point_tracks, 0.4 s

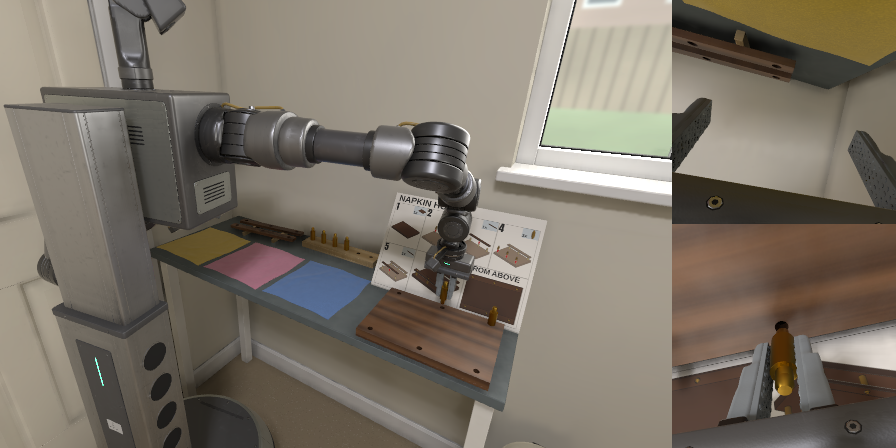R 289 182 925, 3 88 47, -85 -23 47, 18. L -488 -41 1303, 42 20 88, -88 -15 45, 110. Base. Camera 576, 3 -93 -37
0: (449.3, 253.3, 0.868)
1: (450.8, 293.6, 0.915)
2: (436.4, 288.9, 0.934)
10: (178.5, 204.3, 1.197)
11: (192.8, 209.8, 1.332)
12: (217.3, 214.6, 1.273)
base: (0.000, 0.000, 0.000)

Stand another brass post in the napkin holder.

0: (449.0, 255.4, 0.871)
1: (447.2, 294.3, 0.923)
2: (439.6, 291.9, 0.932)
10: (178.4, 204.3, 1.197)
11: (192.7, 209.8, 1.333)
12: (217.2, 214.6, 1.274)
